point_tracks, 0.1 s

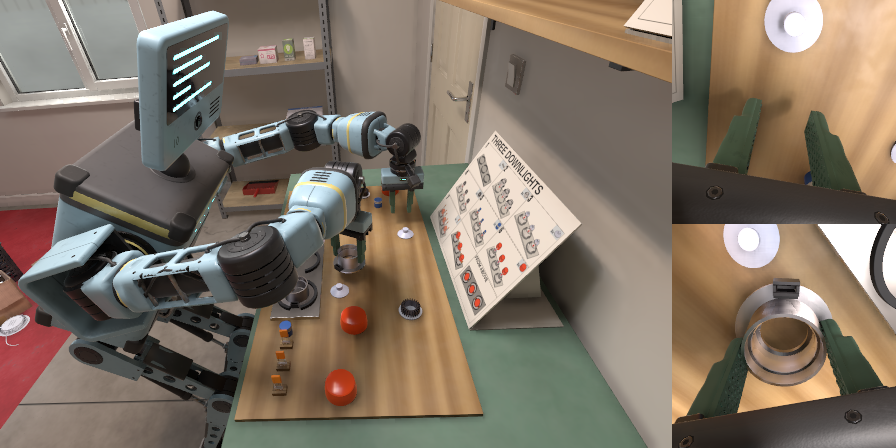R 31 73 894, 8 82 57, -87 -23 45, 57. L 188 -47 1059, 7 81 58, -100 4 6, 36. Base. Camera 643, -8 -82 -57
0: (344.6, 211.7, 0.825)
1: (361.9, 256.8, 0.877)
2: (334.3, 248.6, 0.911)
10: (401.2, 169.9, 0.989)
11: (390.2, 207.4, 1.060)
12: (409.6, 206.5, 1.057)
base: (0.000, 0.000, 0.000)

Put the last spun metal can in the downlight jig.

0: (333.0, 209.2, 0.831)
1: (349.9, 252.3, 0.888)
2: (324.5, 247.9, 0.910)
10: (401.1, 169.8, 0.989)
11: (390.2, 207.4, 1.060)
12: (409.6, 206.4, 1.057)
